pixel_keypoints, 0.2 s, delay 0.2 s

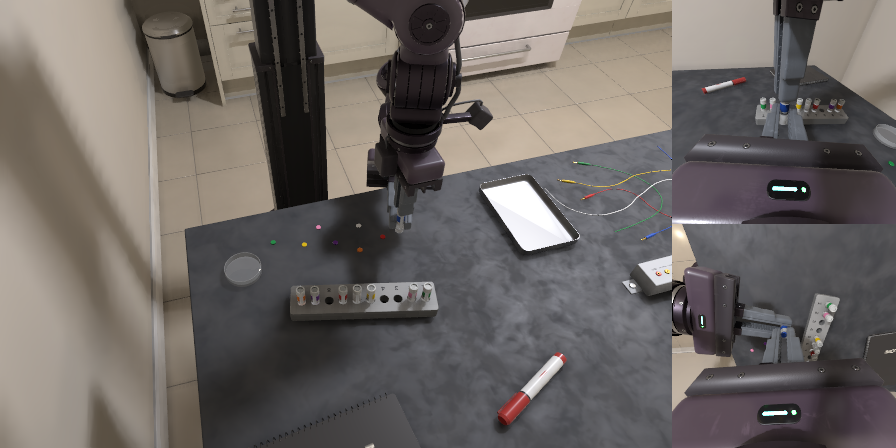R 100 -30 704, 2 66 75, 27 72 -64, 8. L 99 -7 736, -8 87 -49, -100 -5 7, 11. Camera 642, -1 -66 -75

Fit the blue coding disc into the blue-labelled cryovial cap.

R574373501562455506571482496 L564400500555491499572493500
